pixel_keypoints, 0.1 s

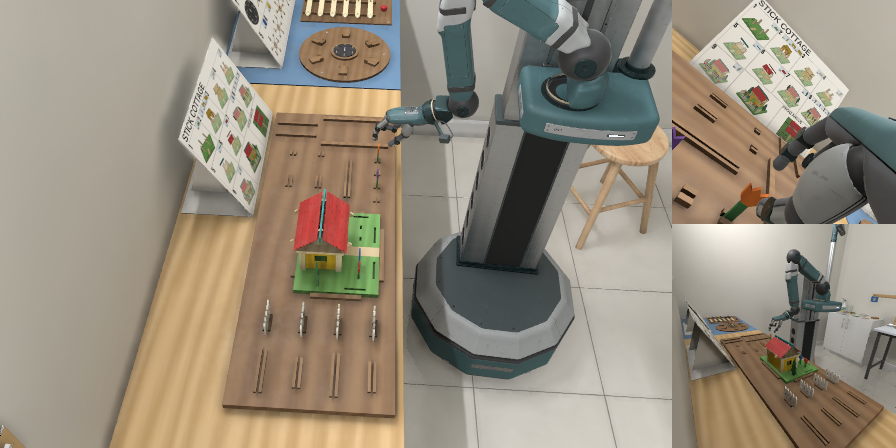R 136 -229 1710, -40 53 75, -90 -40 -19, 14, tips 15 29 125, 21 75 126, 5 41 64. Base. Camera 1258, 1 -65 -76

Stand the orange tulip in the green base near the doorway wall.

R570330502552377501544371502t500500500i500500500m500500500
